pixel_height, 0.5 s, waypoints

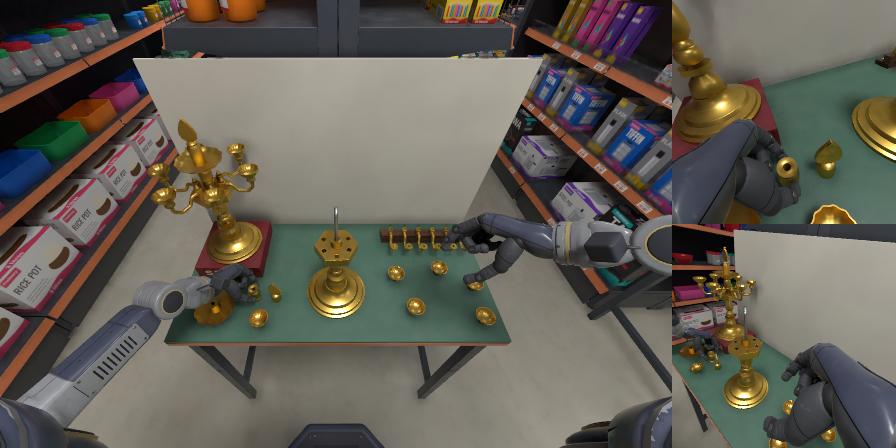R 212 382 270, -53 85 -6, -39 -18 90, 32, tips 15 14 125, 15 79 125, 6 43 75, -10 40 66, -21 39 60. L -219 641 355, 47 88 0, 0 0 -100, 16, tips 15 -25 124, 16 -67 126, 6 -44 74, -10 -40 66, -21 -39 59. Base. Head 0 47. Camera 673, 0 73 68, 100 0 0

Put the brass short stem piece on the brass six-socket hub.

R458259290500500500501t500500500i500500500m500500500r500500501l500500500 L252290032500500500484t503470489i505530488m500500497r500500497l500500497
